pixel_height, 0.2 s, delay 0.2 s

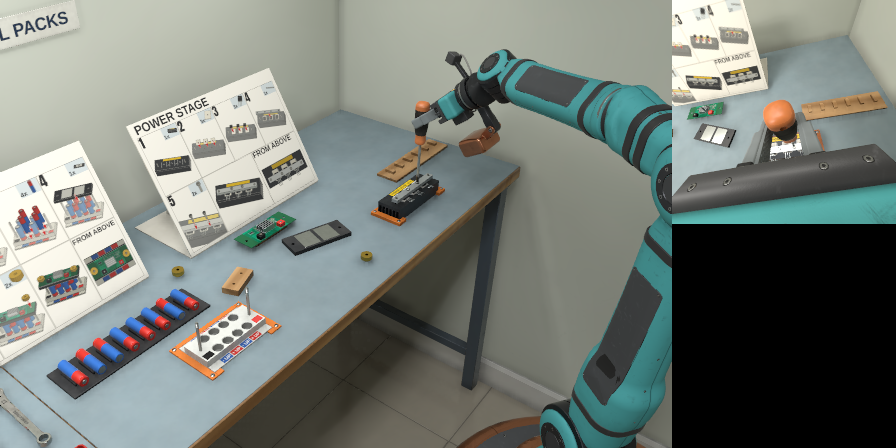R 191 636 1393, -63 62 47, 59 -2 81, 33. Camera 850, 0 55 84, 100 1 0

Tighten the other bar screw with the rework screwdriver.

R422119213499517500490
